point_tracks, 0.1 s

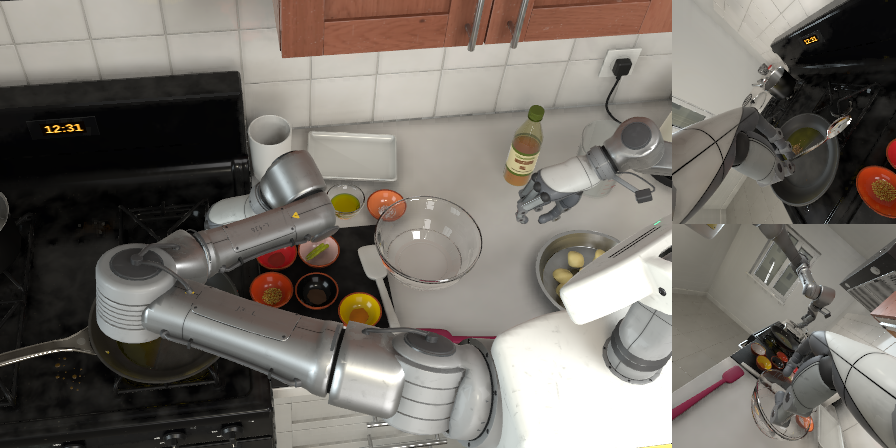R 363 -6 1521, -35 61 71, -90 -1 -44, 13, tips 16 30 122, 17 72 124, 7 47 80, -11 44 71. L -185 48 1460, -9 74 67, 98 19 -8, 0, tips 17 -42 134, 26 -56 135, 7 -56 134, -11 -47 60. Camera 1433, 3 -61 -79
0: (567.1, 177.8, 1.436)
1: (538.3, 220.1, 1.528)
2: (524.0, 219.8, 1.514)
3: (0.016, 0.030, 0.122)
4: (0.017, 0.072, 0.124)
5: (0.007, 0.047, 0.080)
6: (-0.011, 0.044, 0.071)
10: (231.1, 198.5, 1.380)
11: (236.1, 250.9, 1.459)
12: (225.2, 248.7, 1.461)
13: (0.017, -0.042, 0.134)
14: (0.026, -0.056, 0.135)
15: (0.007, -0.056, 0.134)
16: (-0.011, -0.047, 0.060)

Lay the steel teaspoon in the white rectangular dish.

0: (567.1, 177.8, 1.436)
1: (538.3, 220.1, 1.528)
2: (523.9, 219.8, 1.514)
4: (0.018, 0.073, 0.123)
10: (244.6, 185.4, 1.389)
11: (249.5, 237.5, 1.469)
12: (239.4, 234.2, 1.473)
13: (0.013, -0.053, 0.130)
14: (0.024, -0.050, 0.133)
15: (0.006, -0.053, 0.133)
16: (-0.011, -0.046, 0.061)
